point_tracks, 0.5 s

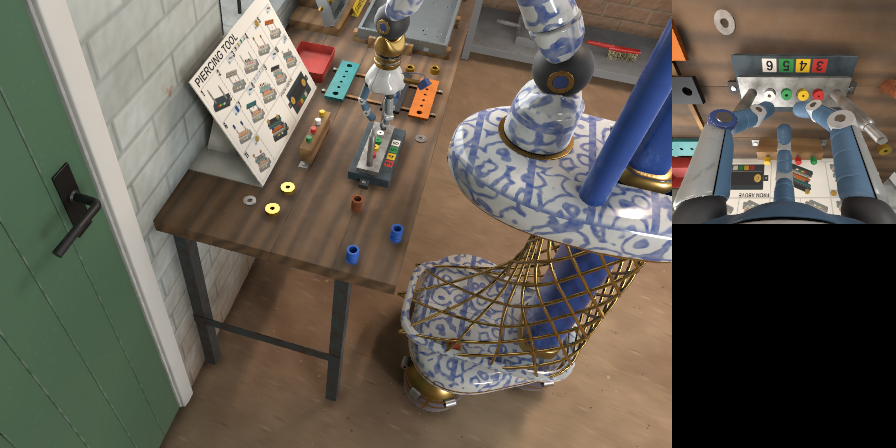R 109 -259 1388, -4 67 75, -72 50 -48, 25, tips 0 -21 147, 18 10 147, -17 10 147. Base. Camera 1745, 5 -66 -75
0: (384.9, 73.6, 1.299)
1: (386.3, 112.3, 1.399)
2: (373.6, 120.0, 1.377)
3: (0.000, -0.021, 0.147)
4: (0.018, 0.010, 0.147)
5: (-0.017, 0.010, 0.147)
base: (0.000, 0.000, 0.000)

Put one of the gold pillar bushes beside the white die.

0: (396.9, 26.0, 1.278)
1: (398.9, 67.4, 1.382)
2: (383.1, 77.2, 1.353)
3: (0.000, -0.028, 0.147)
4: (0.024, 0.014, 0.147)
5: (-0.024, 0.014, 0.147)
